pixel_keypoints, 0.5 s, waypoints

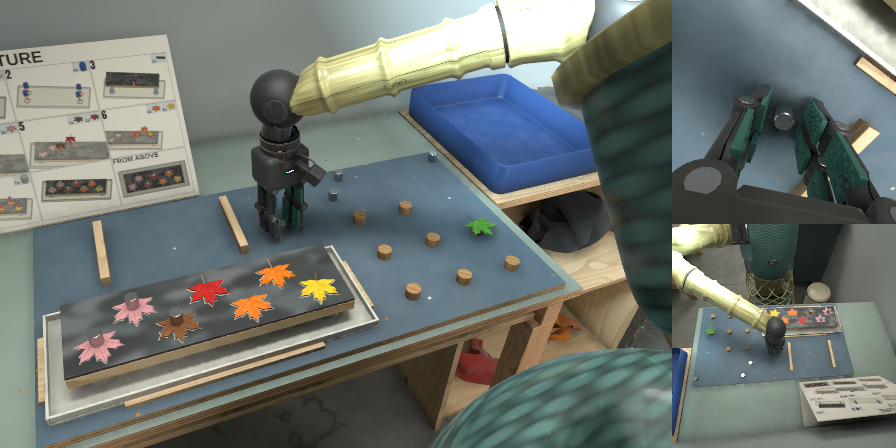R -96 -7 987, -5 78 63, -79 36 -50, 34. Camera 649, 4 -78 -62

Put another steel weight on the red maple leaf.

R444406500451489494438497507
